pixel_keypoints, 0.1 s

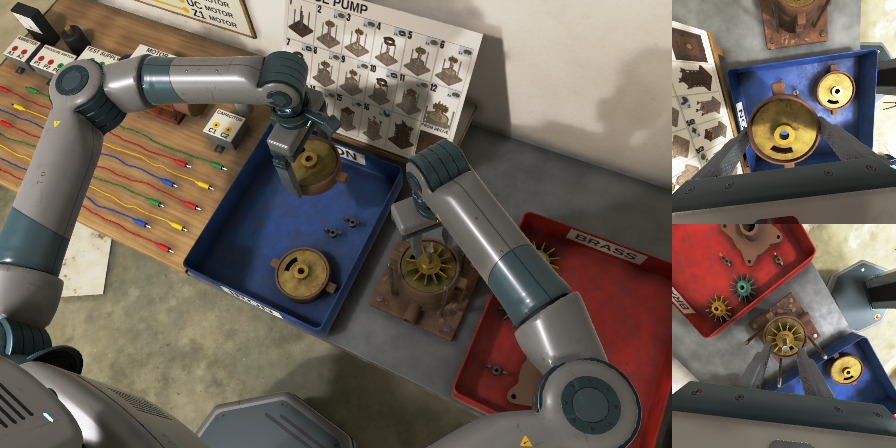R 171 35 1000, 12 41 90, -94 35 -3, 48. L -51 -118 1117, 12 42 90, -44 84 -33, 120. Base. Camera 1980, -12 -42 -90

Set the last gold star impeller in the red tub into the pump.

R639460466650498469613517469 L484364436478460443508378442 B500500500
